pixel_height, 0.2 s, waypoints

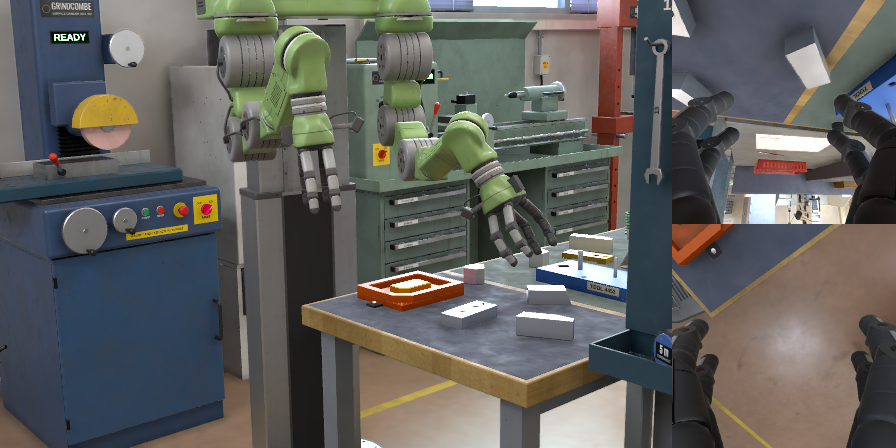R -33 244 1481, 10 99 -6, 12 -7 -99, 126, tips 18 -74 147, 18 74 147, -18 74 147, -18 -74 147. L 359 366 1594, 45 82 -34, 61 0 79, 87, tips 18 51 147, 18 -51 147, -18 -51 147, -18 51 147. Base. Camera 476, -1 19 98, 100 3 0

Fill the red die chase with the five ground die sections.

R320200232 L535249110501513501501t500500500i500500500m500499500r500501500 B500500500
